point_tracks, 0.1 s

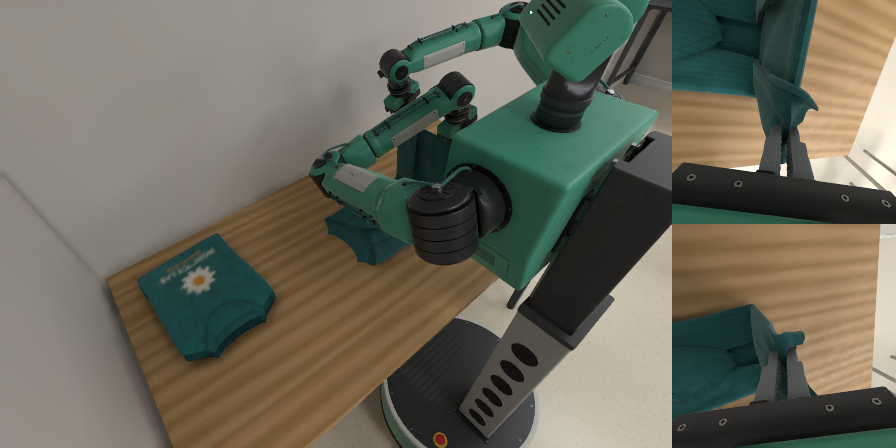R 234 -344 1164, 33 48 81, 71 -69 13, 8. L 363 -231 1049, 31 48 82, 72 -68 13, 7. Base. Camera 884, -5 -70 -72
0: (399.6, 89.8, 1.066)
1: (403.2, 121.3, 1.162)
2: (408.9, 115.8, 1.165)
10: (455.9, 115.6, 0.951)
11: (460.2, 142.2, 1.051)
12: (454.0, 148.2, 1.048)
base: (0.000, 0.000, 0.000)

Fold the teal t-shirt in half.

0: (402.4, 88.5, 1.071)
1: (406.0, 119.7, 1.167)
2: (411.3, 114.7, 1.170)
10: (458.7, 114.2, 0.956)
11: (462.6, 140.9, 1.056)
12: (456.8, 146.5, 1.052)
base: (0.000, 0.010, 0.000)
